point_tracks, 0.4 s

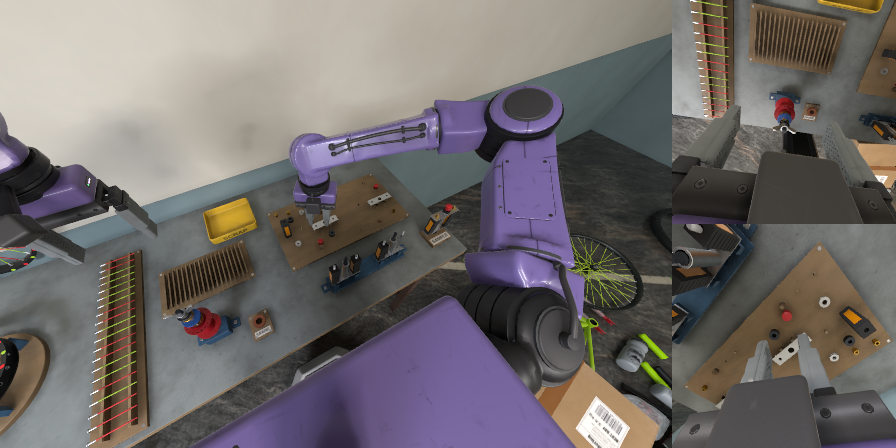R -46 -13 606, 1 58 81, -99 -8 7, 32. L -357 26 359, 0 58 82, 89 -37 26, 94. Base. Head -27 55. Camera 621, 0 -58 -82
0: (314.2, 186.5, 0.509)
1: (327.6, 218.9, 0.604)
2: (308.8, 217.5, 0.608)
10: (29.2, 186.1, 0.261)
11: (151.8, 226.3, 0.374)
12: (69.6, 253.9, 0.344)
base: (0.000, 0.000, 0.000)
head: (-0.470, 0.953)

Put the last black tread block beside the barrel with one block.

0: (272.5, 183.6, 0.546)
1: (290.3, 210.9, 0.650)
2: (273.1, 217.1, 0.636)
10: (29.1, 186.2, 0.261)
11: (151.7, 226.3, 0.374)
12: (69.7, 253.9, 0.344)
